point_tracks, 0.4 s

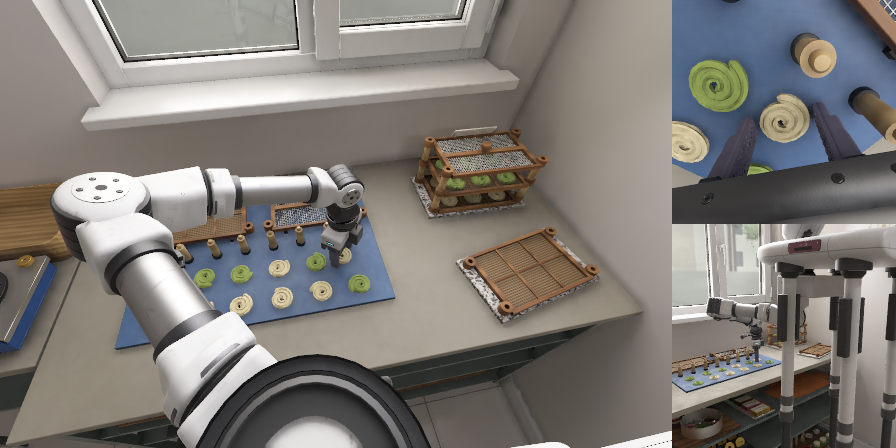R 14 72 742, 0 64 77, 47 -68 57, 57. Base. Head -10 50. Camera 1402, 0 -64 -77
0: (341.2, 220.5, 0.650)
1: (333.2, 263.7, 0.720)
2: (347.5, 240.8, 0.764)
base: (0.000, 0.000, 0.000)
head: (-0.176, 0.878)

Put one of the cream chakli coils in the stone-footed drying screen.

0: (341.2, 220.9, 0.651)
1: (334.5, 261.9, 0.725)
2: (346.3, 243.1, 0.761)
